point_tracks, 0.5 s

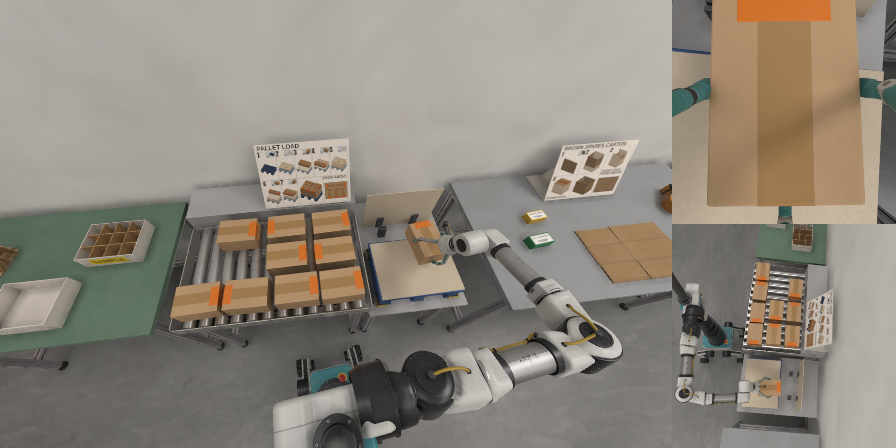R 425 100 1114, -10 12 99, 94 32 6, 130, tips 0 -71 199, 62 37 200, -61 37 200. Base. Head -12 57. Camera 1066, -1 -54 -84
0: (442.5, 244.0, 0.996)
1: (413.1, 239.6, 1.109)
2: (443.4, 250.0, 1.119)
3: (0.000, -0.071, 0.199)
4: (0.062, 0.037, 0.200)
5: (-0.061, 0.037, 0.200)
base: (0.000, 0.000, 0.000)
head: (-0.209, 0.993)

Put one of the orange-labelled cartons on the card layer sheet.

0: (453.7, 249.4, 1.045)
1: (427.5, 243.4, 1.164)
2: (453.3, 255.3, 1.164)
3: (0.000, -0.035, 0.198)
4: (0.017, 0.004, 0.195)
5: (-0.015, 0.009, 0.196)
